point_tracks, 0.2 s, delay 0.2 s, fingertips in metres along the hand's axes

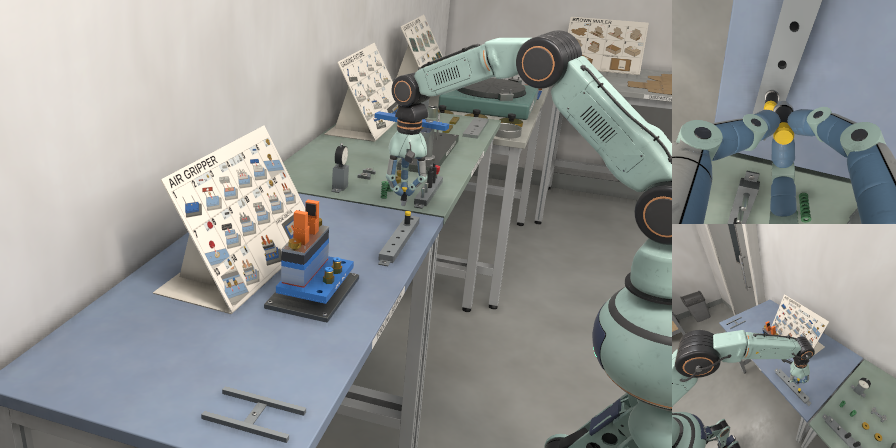R 170 -86 1786, -3 91 40, -85 -24 48, 8, tips 0 -12 146, 10 6 146, -11 6 146. Base. Camera 768, 3 -91 -41
0: (407.1, 141.8, 1.737)
1: (408.6, 189.6, 1.779)
2: (398.4, 187.1, 1.792)
3 thumb: (0.000, -0.012, 0.146)
4 index: (0.010, 0.006, 0.146)
5 middle: (-0.011, 0.006, 0.146)
base: (0.000, 0.000, 0.000)

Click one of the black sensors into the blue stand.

0: (391.1, 147.6, 1.647)
1: (393.7, 198.0, 1.687)
2: (381.9, 195.0, 1.702)
3 thumb: (0.000, 0.008, 0.134)
4 index: (-0.015, -0.009, 0.127)
5 middle: (0.015, -0.008, 0.127)
